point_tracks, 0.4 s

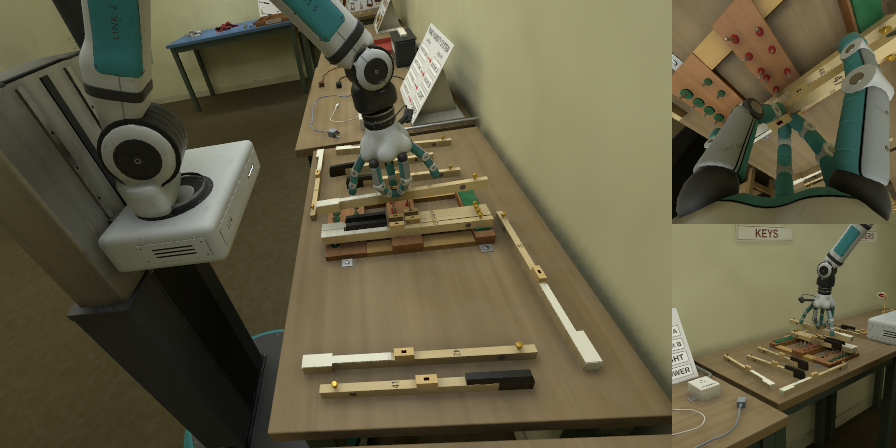R 123 -74 742, 27 76 59, -3 62 -78, 8, tips 0 -11 146, 89 -29 145, 6 10 146, -7 10 145, -90 -29 145. Base. Camera 537, -17 -77 -61
0: (382.4, 136.5, 0.671)
1: (392.6, 184.3, 0.753)
2: (394.0, 191.4, 0.731)
3: (0.000, -0.011, 0.146)
4: (0.089, -0.029, 0.145)
5: (0.006, 0.010, 0.146)
6: (-0.007, 0.010, 0.145)
7: (-0.090, -0.029, 0.145)
base: (0.000, 0.000, 0.000)

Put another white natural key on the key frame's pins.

0: (382.8, 142.4, 0.687)
1: (392.7, 187.1, 0.774)
2: (394.6, 196.6, 0.745)
3: (0.000, 0.019, 0.122)
4: (0.090, -0.029, 0.145)
5: (-0.006, -0.016, 0.125)
6: (0.004, -0.014, 0.126)
7: (-0.089, -0.029, 0.145)
